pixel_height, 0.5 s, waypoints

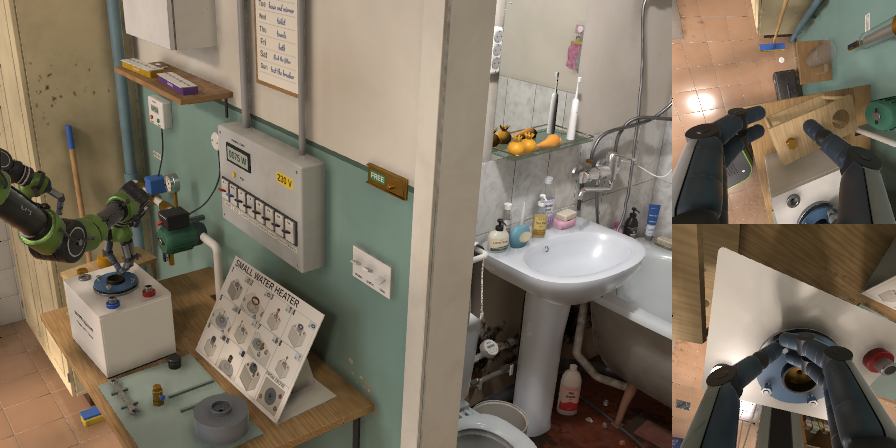R -607 973 1909, 1 100 -1, 91 -1 -42, 0, tips 0 -11 145, 12 4 145, -12 8 146. L -866 885 2089, 11 94 33, 91 -22 35, 42, tips 0 30 146, 12 -28 146, -12 -29 147. Base. Camera 1207, 0 40 92, 100 -1 0

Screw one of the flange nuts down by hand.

R121266236501622500500t500510496i500497499m500492497 L048213321500500500501t500500499i500500500m500500500 B500500500
